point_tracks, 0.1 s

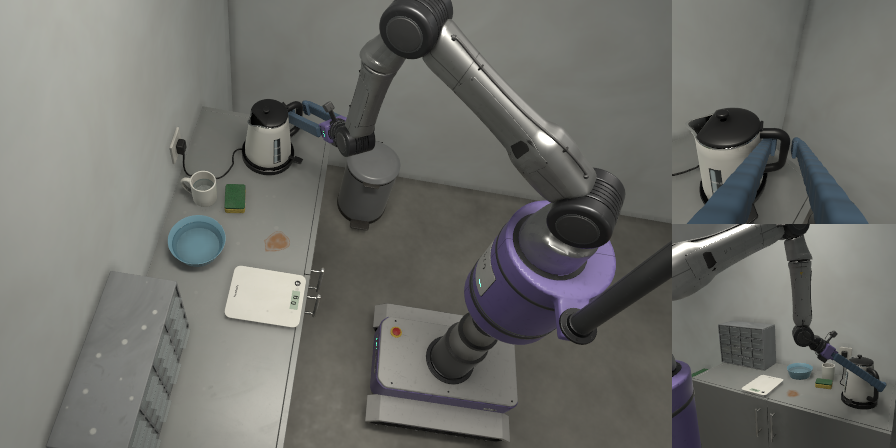R -123 -375 1849, -43 -35 83, 87 -40 28, 38. Camera 1549, 13 -51 -85
0: (312.4, 117.5, 1.749)
1: (290.4, 113.5, 1.841)
2: (305.9, 107.6, 1.857)

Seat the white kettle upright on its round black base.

0: (312.8, 117.6, 1.749)
1: (290.7, 113.8, 1.841)
2: (306.2, 108.0, 1.858)
